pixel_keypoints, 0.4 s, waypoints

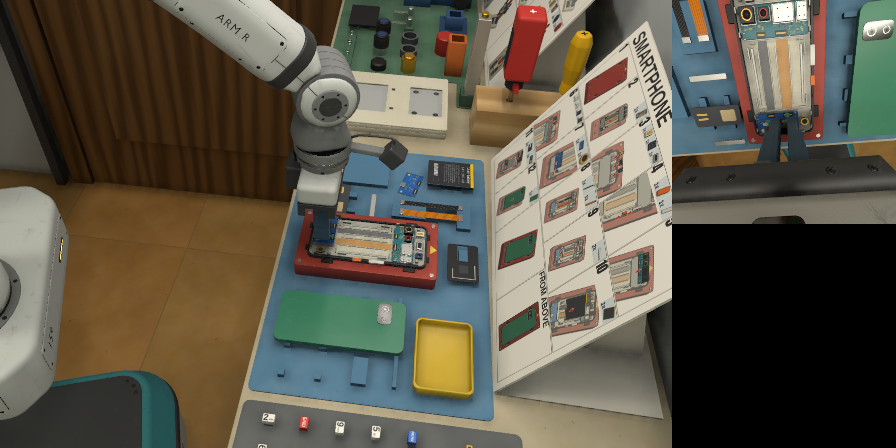R -18 3 874, -2 69 72, -13 72 -69, 8. Base. Camera 681, 2 -69 -72

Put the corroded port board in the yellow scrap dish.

R566492377559583389557606390 B500500500
